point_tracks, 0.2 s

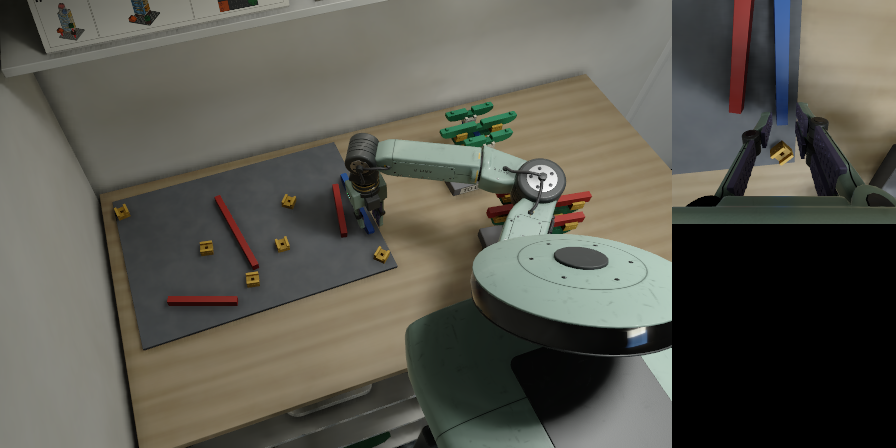R 82 -14 1467, 10 55 83, 93 -35 11, 30. Base. Camera 1250, 1 -58 -81
0: (365.3, 188.6, 1.367)
1: (358.8, 221.0, 1.464)
2: (377.7, 214.0, 1.470)
base: (0.000, 0.000, 0.000)

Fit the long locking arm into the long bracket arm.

0: (364.9, 194.0, 1.382)
1: (358.6, 225.7, 1.479)
2: (377.2, 218.6, 1.485)
